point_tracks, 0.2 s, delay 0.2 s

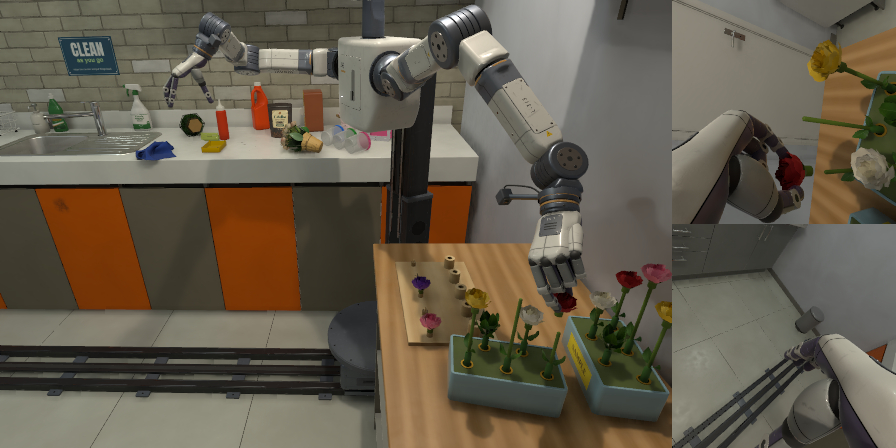R -441 -372 1275, 2 89 45, -92 19 -33, 96, tips 15 -12 123, 21 106 124, 4 106 125, -13 107 122, -28 104 102. L 373 121 696, 35 93 11, 69 -34 64, 21, tips 15 -23 124, 16 -71 125, 6 -45 63, -10 -42 56, -22 -42 51. Camera 670, -2 -89 -45
0: (182.2, 58.0, 1.222)
1: (209.1, 98.6, 1.295)
2: (169.4, 102.2, 1.256)
3: (0.015, -0.012, 0.123)
4: (0.021, 0.106, 0.124)
5: (0.004, 0.106, 0.125)
6: (-0.013, 0.107, 0.122)
7: (-0.028, 0.104, 0.102)
10: (538.6, 228.9, 0.683)
11: (564.7, 290.8, 0.709)
12: (556.1, 301.8, 0.683)
13: (0.015, -0.023, 0.124)
14: (0.016, -0.071, 0.125)
15: (0.006, -0.045, 0.063)
16: (-0.010, -0.042, 0.056)
17: (-0.022, -0.042, 0.051)

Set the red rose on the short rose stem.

0: (182.2, 58.0, 1.222)
1: (209.2, 98.6, 1.295)
2: (169.4, 102.2, 1.256)
10: (539.5, 241.8, 0.688)
11: (564.5, 304.3, 0.709)
12: (559.7, 311.6, 0.693)
13: (0.016, -0.036, 0.121)
14: (0.017, -0.058, 0.122)
15: (0.006, -0.044, 0.063)
16: (-0.011, -0.042, 0.057)
17: (-0.021, -0.042, 0.051)
